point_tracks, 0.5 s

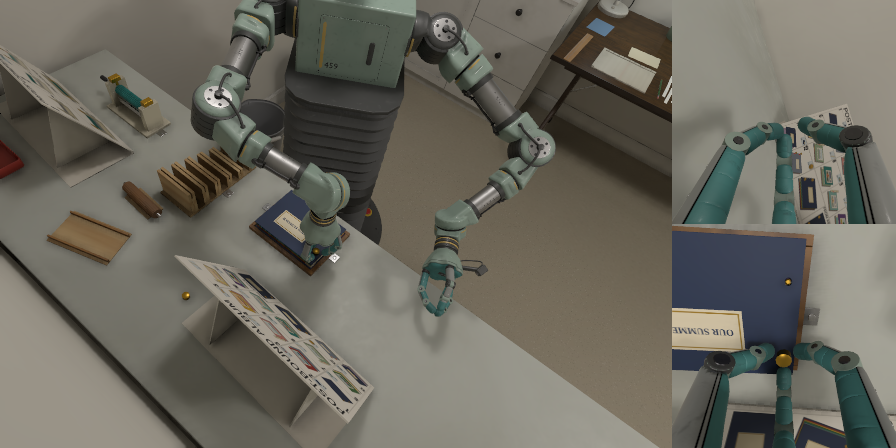R -49 66 1063, -13 56 82, 41 78 -46, 25, tips 0 -21 147, 18 10 146, -18 10 147. L 230 195 972, -28 82 -50, 27 -43 -86, 12, tips 0 27 147, 8 -4 147, -5 -3 145. Base. Camera 968, 12 -56 -82
0: (320.2, 222.8, 0.964)
1: (311.9, 242.0, 1.073)
2: (319.0, 256.6, 1.052)
3: (0.000, -0.021, 0.147)
4: (0.018, 0.010, 0.146)
5: (-0.018, 0.010, 0.147)
10: (442.6, 262.3, 1.032)
11: (438.0, 305.5, 0.958)
12: (431.5, 309.1, 0.986)
13: (0.000, 0.027, 0.147)
14: (0.008, -0.004, 0.147)
15: (-0.005, -0.003, 0.145)
base: (0.000, 0.000, 0.000)

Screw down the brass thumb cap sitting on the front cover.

0: (320.2, 222.9, 0.964)
1: (313.2, 243.5, 1.071)
2: (317.9, 255.2, 1.054)
3: (0.000, -0.016, 0.147)
4: (0.014, 0.008, 0.147)
5: (-0.013, 0.007, 0.147)
10: (442.6, 262.4, 1.032)
11: (437.7, 305.7, 0.959)
12: (431.7, 309.1, 0.985)
14: (0.007, -0.004, 0.147)
15: (-0.004, -0.002, 0.144)
